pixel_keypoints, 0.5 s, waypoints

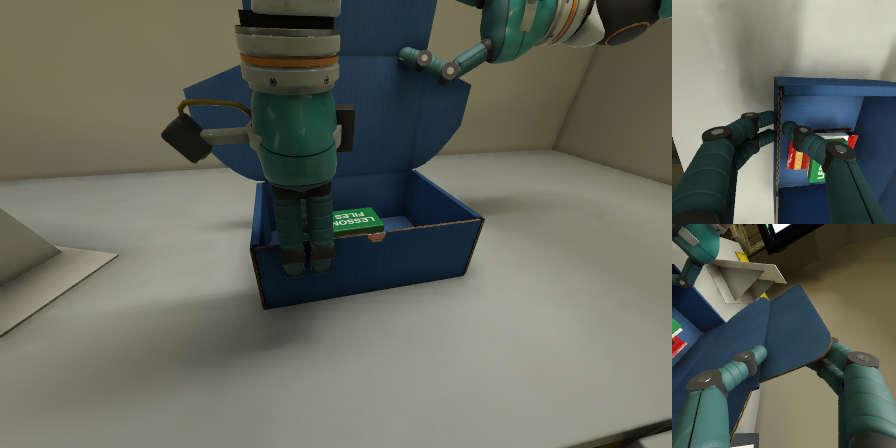R 90 -233 307, -100 5 9, -6 -98 -18, 38, tips 0 -28 145, 12 27 146, -12 26 146. L -32 24 257, -3 78 63, -20 -62 76, 5, tips 0 6 144, 12 -16 147, -12 -16 146. Base. Head -11 31. Camera 1047, 0 -85 -52

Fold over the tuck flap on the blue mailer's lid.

R691203468580260514586177418t500504499i500497499m500497499 L459352501466523494469543509t500489494i500511496m500511496 B500500500 E501500
